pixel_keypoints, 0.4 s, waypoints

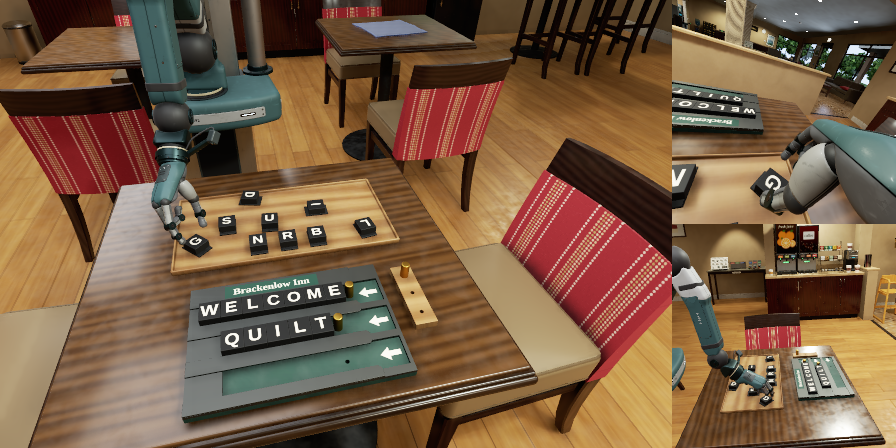R -292 12 814, 35 85 38, -37 50 -78, 32, tips 15 14 125, 15 79 125, 7 44 72. Camera 1328, 1 -78 -62

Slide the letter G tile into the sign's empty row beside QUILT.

R345422480359494502354515490t500500500i500500500m500500502
